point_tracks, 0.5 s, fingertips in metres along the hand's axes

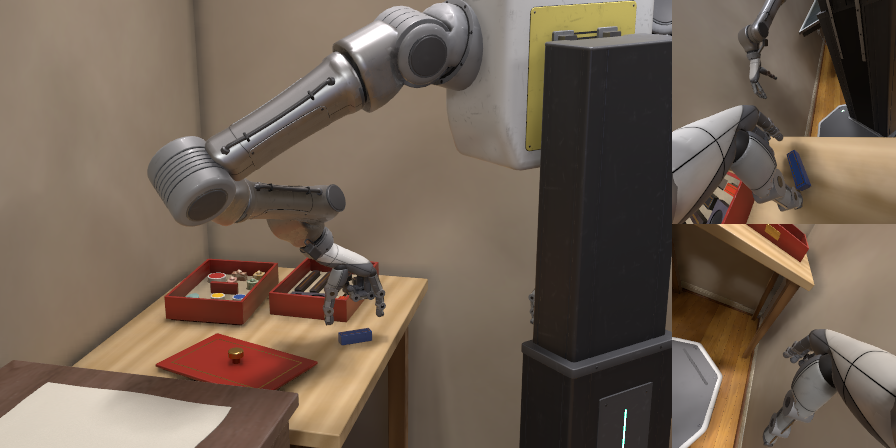R 470 199 1931, 13 97 21, -76 -4 65, 104, tips 9 -10 133, 25 112 135, 7 113 135, -11 113 131. L 36 169 1747, 4 96 29, -93 14 -34, 57, tips 10 -1 134, 16 -101 136, 6 -47 80, -11 -43 71. Base. Camera 1519, -2 -96 -29
0: (557.1, 263.5, 1.906)
1: (589.9, 322.2, 1.891)
2: (535.0, 316.1, 1.971)
3 thumb: (0.009, -0.010, 0.133)
4 index: (0.025, 0.112, 0.135)
5 middle: (0.007, 0.113, 0.135)
6 ring: (-0.011, 0.113, 0.131)
10: (352.3, 252.6, 1.712)
11: (335.2, 316.8, 1.734)
12: (373.1, 309.7, 1.760)
13 thumb: (0.010, -0.001, 0.134)
14 index: (0.016, -0.101, 0.136)
15 middle: (0.006, -0.047, 0.080)
16 ring: (-0.011, -0.043, 0.071)
base: (0.000, 0.000, 0.000)

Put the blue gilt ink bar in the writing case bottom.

0: (557.2, 263.5, 1.906)
1: (589.9, 322.2, 1.891)
2: (535.0, 316.1, 1.971)
10: (352.5, 258.5, 1.716)
11: (336.5, 322.3, 1.738)
12: (372.3, 315.4, 1.763)
13 thumb: (0.010, -0.003, 0.134)
14 index: (0.016, -0.098, 0.136)
16 ring: (-0.011, -0.043, 0.072)
